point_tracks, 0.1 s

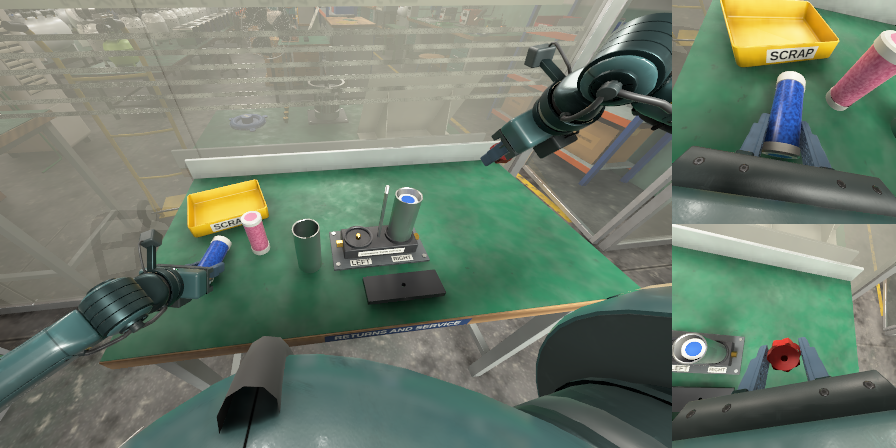R 307 -134 450, 4 14 99, 89 -46 3, 41. L -286 97 540, 7 -8 99, 100 5 -7, 40. Base. Head -14 45. Camera 470, 0 -71 -70
0: (554.1, 113.7, 0.331)
1: (485.0, 159.0, 0.449)
2: (513.2, 144.2, 0.450)
10: (166.6, 283.8, 0.420)
11: (220.6, 267.1, 0.538)
12: (194.7, 265.4, 0.542)
base: (0.000, 0.000, 0.000)
head: (-0.245, 0.782)

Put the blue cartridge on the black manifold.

0: (554.2, 113.6, 0.331)
1: (487.8, 157.4, 0.449)
2: (510.4, 145.5, 0.450)
10: (155.6, 269.8, 0.392)
11: (212.5, 255.3, 0.510)
12: (190.6, 254.1, 0.513)
